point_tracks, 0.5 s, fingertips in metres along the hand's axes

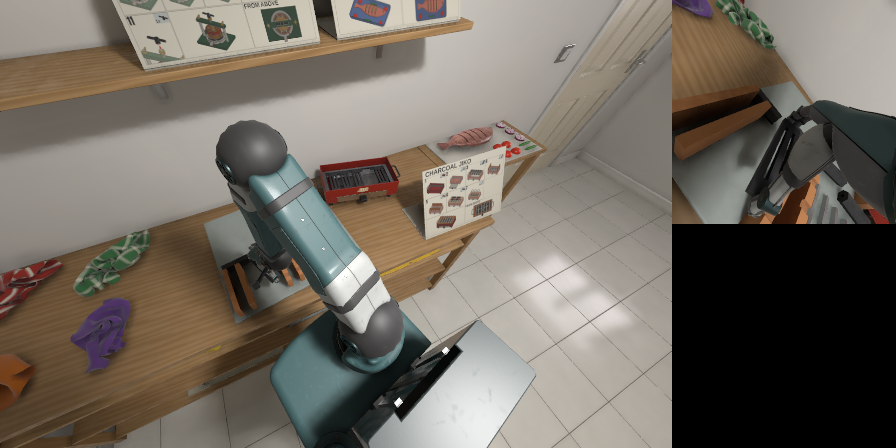R -254 154 869, -2 59 81, -73 -56 39, 96, tips 15 -23 117, 21 114 119, 4 114 121. Base. Head -38 53. Camera 896, 0 -60 -80
0: (254.7, 249.8, 0.771)
1: (273.3, 277.4, 0.846)
2: (252.9, 256.6, 0.891)
3 thumb: (0.015, -0.023, 0.117)
4 index: (0.021, 0.114, 0.119)
5 middle: (0.004, 0.114, 0.121)
base: (0.000, 0.000, 0.000)
head: (-0.664, 0.925)

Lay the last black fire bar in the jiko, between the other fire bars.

0: (254.2, 249.9, 0.770)
1: (273.0, 277.6, 0.845)
2: (252.6, 256.6, 0.889)
3 thumb: (0.014, -0.011, 0.121)
4 index: (0.021, 0.100, 0.124)
5 middle: (0.004, 0.107, 0.123)
base: (-0.043, -0.003, 0.167)
